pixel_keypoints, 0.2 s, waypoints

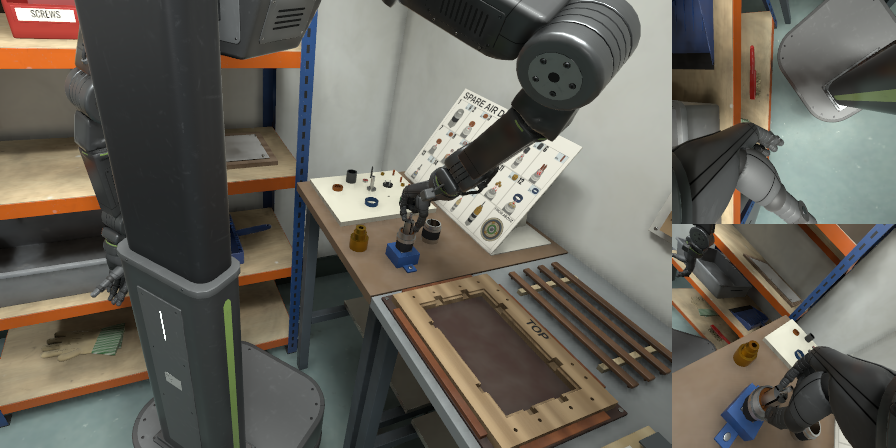R 158 -5 896, -10 82 56, -48 -53 69, 17, tips 13 19 105, 12 60 105, 6 37 60, -9 35 52, -19 33 48. L -547 176 1008, -41 86 -31, -4 -36 -93, 81, tips 13 10 103, 18 -89 104, 3 -90 105, -11 -90 102, -24 -88 86. Base. Camera 1375, 9 -83 -55

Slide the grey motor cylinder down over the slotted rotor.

R585419500577500502569489497t500500500i500500500m500500502r500500502l500500500 L300542500t500500500i500500500m500500500l500500500 B500500500
